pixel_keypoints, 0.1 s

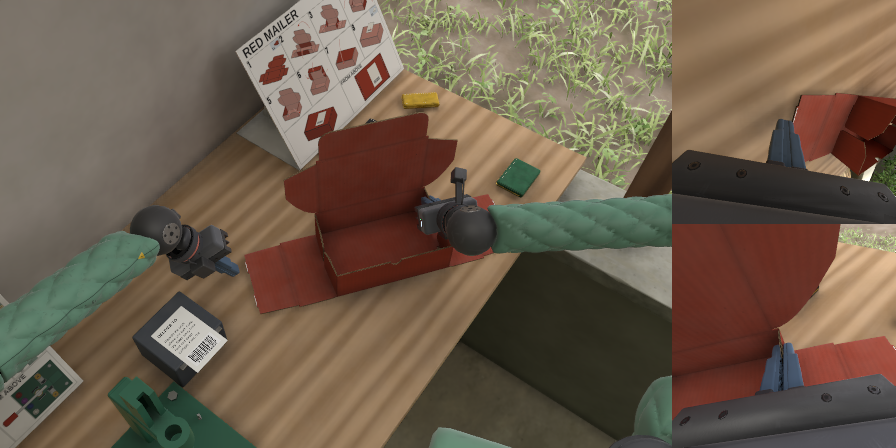R 191 -45 1378, -24 -27 93, 96 -23 17, 2. L -206 89 1322, 51 38 77, 81 -50 -29, 0. Base. Camera 1149, 0 -59 -81

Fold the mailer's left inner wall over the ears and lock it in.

R617492505589470504596468504 L358539502403566502395573502 B500500500
